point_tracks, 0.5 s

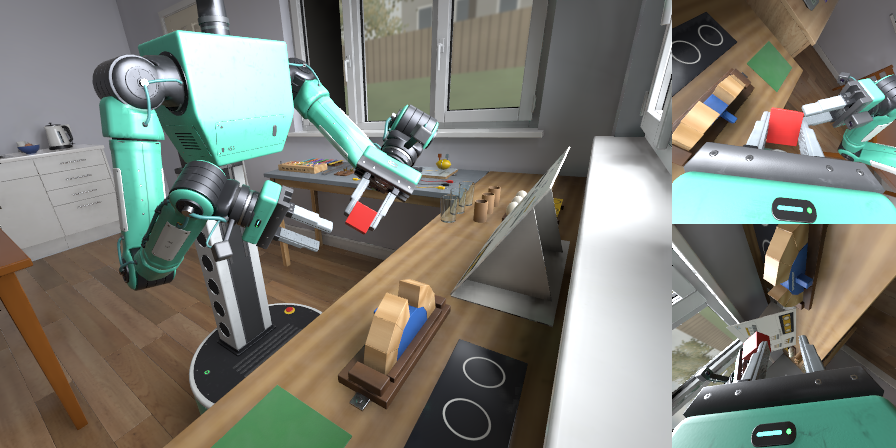R -31 20 562, 89 36 29, -46 64 62, 44. L 46 -13 562, -50 82 -26, -86 -50 7, 39. Base. Camera 430, -8 -93 -37
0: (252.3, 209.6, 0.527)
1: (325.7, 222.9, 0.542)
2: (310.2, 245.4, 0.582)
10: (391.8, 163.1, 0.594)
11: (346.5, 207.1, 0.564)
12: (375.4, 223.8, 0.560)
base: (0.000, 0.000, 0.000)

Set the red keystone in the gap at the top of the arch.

0: (269.1, 209.8, 0.544)
1: (337.7, 230.4, 0.562)
2: (318.1, 257.5, 0.581)
10: (398.8, 164.2, 0.564)
11: (365.4, 222.6, 0.553)
12: (376.7, 227.5, 0.549)
